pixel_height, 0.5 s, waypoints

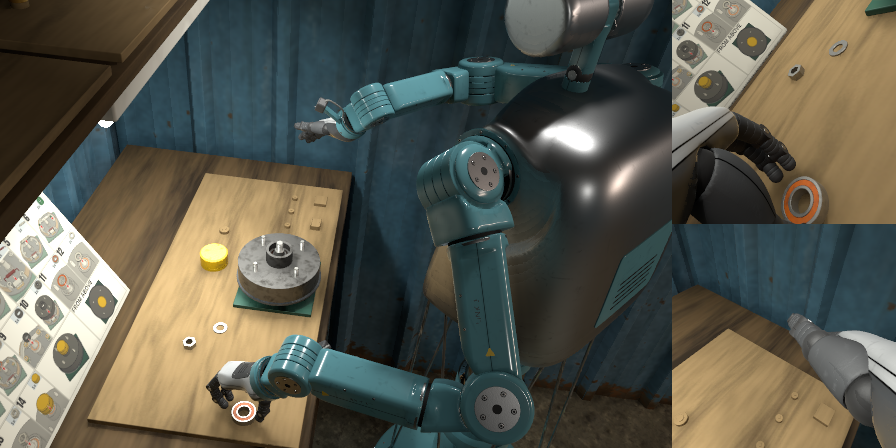R -12 748 1123, -51 83 -22, -12 19 97, 28, tips 55 104 74, 26 140 101, 4 154 102. L -90 925 631, -1 100 0, 90 1 -45, 50, tips 15 -14 124, 24 -79 125, 6 -79 125. Base. Camera 962, 5 63 77, 100 -7 0

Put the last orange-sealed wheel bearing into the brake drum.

R304161215500500500499t500500500i500503496m500500500 L242409027500500500500t500500500i500500500m500500500 B500500500
